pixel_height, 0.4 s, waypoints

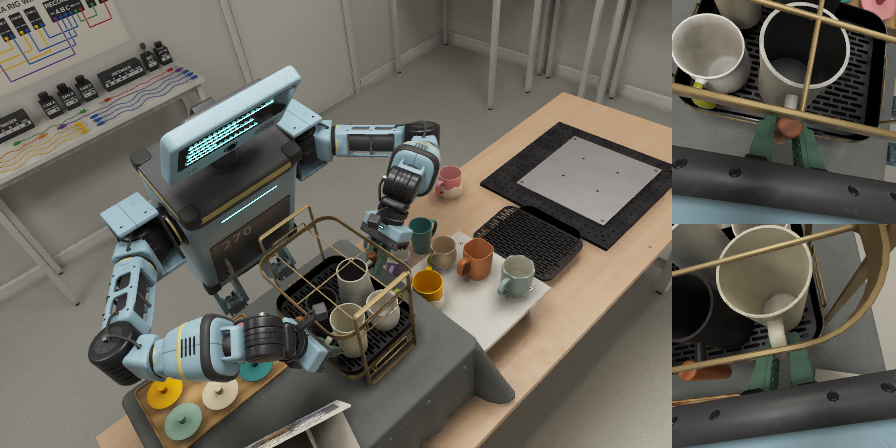R -159 893 553, 41 83 38, 67 0 -74, 12. L -60 897 762, -42 82 -39, -67 1 74, 18. Base. Camera 1237, -11 69 71, 99 16 0

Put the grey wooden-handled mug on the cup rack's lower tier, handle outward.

R331349335500500500488 L372269329500500500482 B500500500
